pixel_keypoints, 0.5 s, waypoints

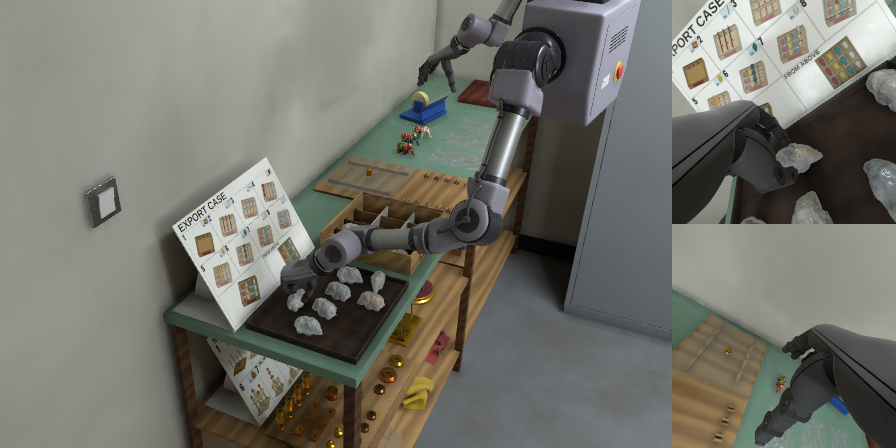R 324 -445 2178, 0 86 51, -81 -30 51, 96, tips 15 -12 123, 26 105 124, 5 106 125, -16 106 122, -40 102 103. L -99 180 1722, -11 83 55, 91 31 -28, 14, tips 14 -27 124, 22 -68 125, 5 -44 72, -11 -40 63, -27 -38 58. Base. Camera 1081, 0 -86 -51

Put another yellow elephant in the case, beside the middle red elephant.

R602237500 L466521489465581490458577488t504477493i498522492m500500495r500500495l500500497
